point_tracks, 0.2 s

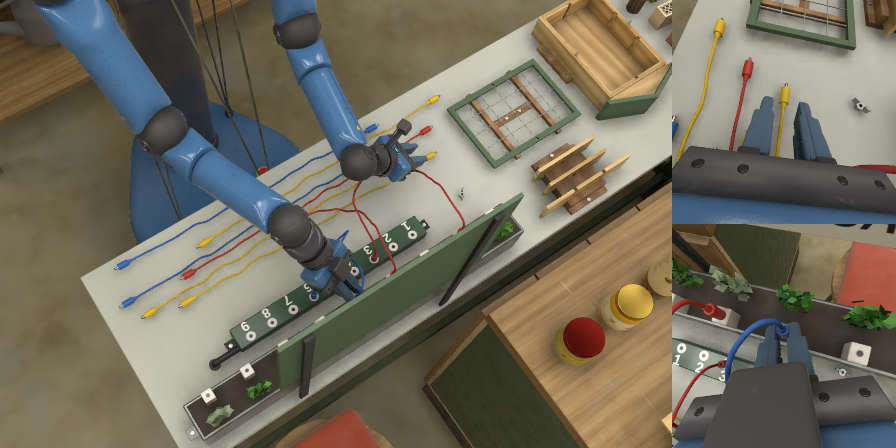R 34 138 1539, 53 61 59, -52 78 -34, 12. L 180 -156 1758, 60 -14 79, 55 78 -28, 26. Base. Camera 1620, 6 -37 -93
0: (319.4, 257.7, 1.468)
1: (356.6, 286.3, 1.544)
2: (348.2, 299.7, 1.533)
10: (385.5, 158.1, 1.664)
11: (420.6, 161.8, 1.752)
12: (408.9, 146.6, 1.765)
base: (0.000, 0.000, 0.000)

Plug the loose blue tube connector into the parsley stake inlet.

0: (320.2, 259.8, 1.473)
1: (354.3, 290.2, 1.550)
2: (349.2, 298.4, 1.544)
10: (386.2, 159.3, 1.664)
11: (421.2, 162.9, 1.752)
12: (409.5, 147.6, 1.765)
